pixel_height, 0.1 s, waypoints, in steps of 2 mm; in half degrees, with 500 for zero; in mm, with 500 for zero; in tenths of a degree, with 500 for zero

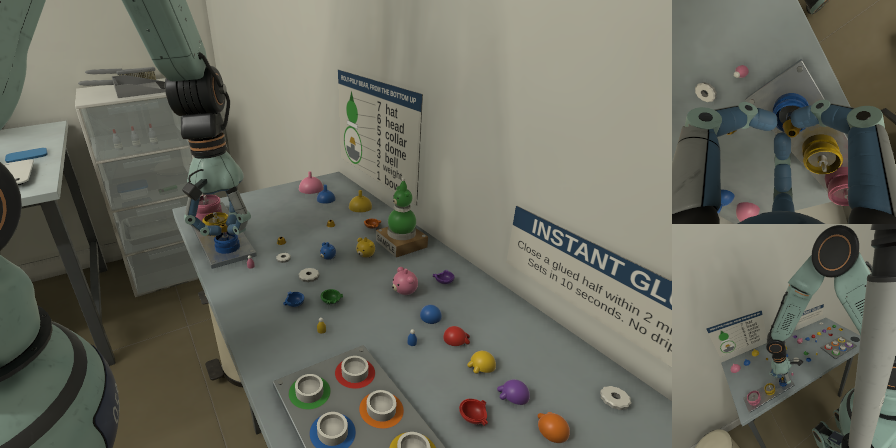R -215 393 713, 6 100 -6, -78 8 61, 18, tips 0 -16 131, 16 7 132, -16 7 131. Base. Camera 1239, -2 47 88, 100 4 0

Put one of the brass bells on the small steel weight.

R227234419500500500486t500500500i496500499m504499498 B500500500
